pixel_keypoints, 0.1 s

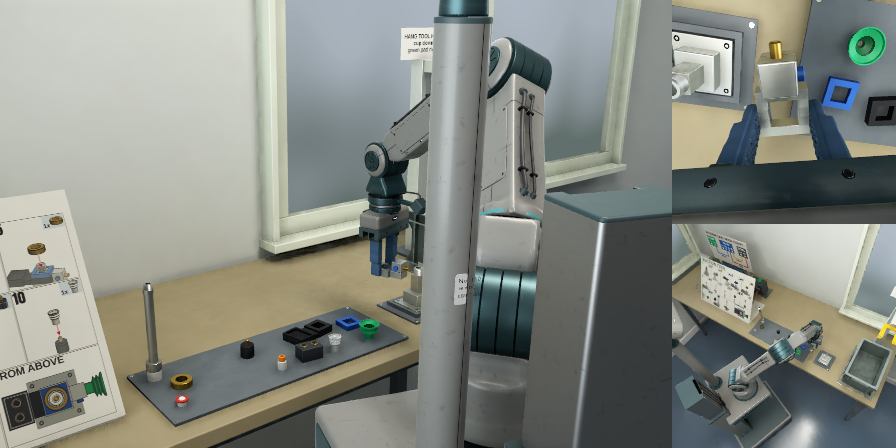R 97 86 1431, -1 96 29, -62 23 -75, 40. Base. Camera 610, 1 -96 -29

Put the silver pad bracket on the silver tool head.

R561470514568551506549556522 B500500500
